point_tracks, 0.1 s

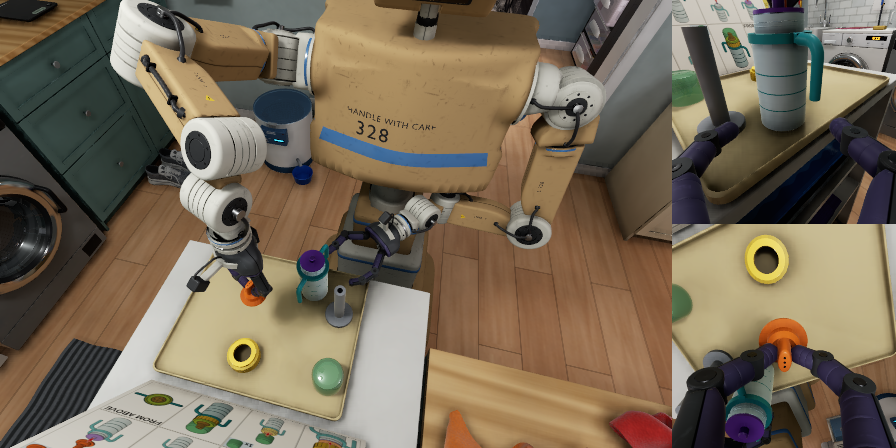R -155 113 627, -1 61 79, -80 -49 36, 9, tips 0 -13 145, 0 13 145. L 15 92 786, -83 51 -24, -56 -67 49, 79, tips 0 48 146, 0 -48 147. Base. Camera 722, 1 -60 -80
0: (235.3, 248.6, 0.532)
1: (255.1, 289.7, 0.622)
2: (243.9, 281.0, 0.633)
3: (0.000, -0.013, 0.145)
4: (0.000, 0.013, 0.145)
10: (383.4, 236.2, 0.814)
11: (329.4, 248.2, 0.810)
12: (354.2, 280.2, 0.761)
13: (0.000, 0.048, 0.146)
14: (0.000, -0.048, 0.147)
base: (0.000, 0.000, 0.000)

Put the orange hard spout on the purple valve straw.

0: (263.8, 226.0, 0.531)
1: (278.5, 268.1, 0.624)
2: (269.7, 263.0, 0.630)
3: (0.000, -0.009, 0.144)
4: (0.000, 0.007, 0.143)
10: (383.4, 236.1, 0.814)
11: (329.4, 248.2, 0.810)
12: (354.2, 280.1, 0.761)
